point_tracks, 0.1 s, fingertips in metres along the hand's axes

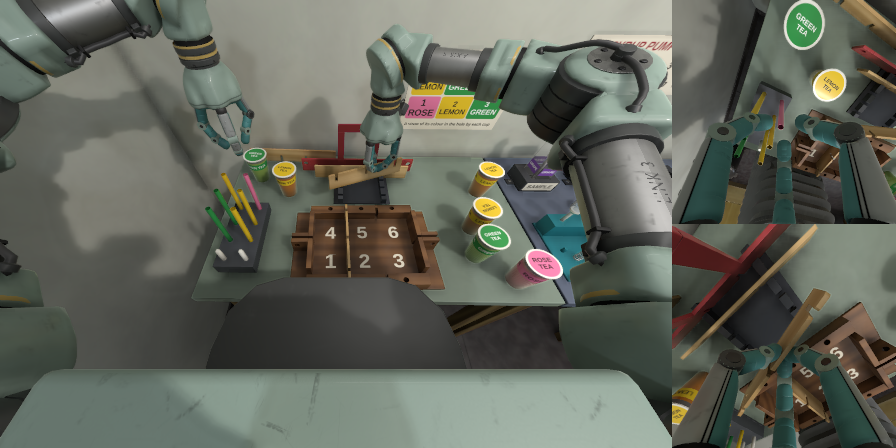R 105 -152 589, 2 59 80, 34 75 -57, 0, tips 0 -11 145, 4 4 145, -6 4 144. L -217 -175 485, 0 59 81, 57 -66 48, 30, tips 0 23 146, 20 -12 146, -20 -11 147. Base. Head 0 54. Camera 507, 0 -58 -81
0: (381.5, 121.3, 0.493)
1: (373.2, 162.8, 0.595)
2: (376.6, 167.4, 0.583)
3 thumb: (0.000, -0.011, 0.145)
4 index: (0.004, 0.004, 0.145)
5 middle: (-0.006, 0.004, 0.144)
10: (209.4, 81.1, 0.388)
11: (243.6, 136.6, 0.497)
12: (225.3, 147.9, 0.473)
13 thumb: (0.000, 0.023, 0.146)
14 index: (0.020, -0.012, 0.146)
15 middle: (-0.020, -0.011, 0.147)
base: (0.000, 0.000, 0.000)
head: (0.000, 0.942)

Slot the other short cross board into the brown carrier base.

0: (383.0, 126.9, 0.477)
1: (370.1, 165.4, 0.587)
2: (383.5, 177.1, 0.558)
3 thumb: (0.000, 0.018, 0.125)
4 index: (-0.027, -0.016, 0.113)
5 middle: (0.024, -0.014, 0.114)
10: (209.4, 81.1, 0.388)
11: (243.6, 136.6, 0.497)
12: (225.4, 147.9, 0.473)
15 middle: (-0.019, -0.012, 0.147)
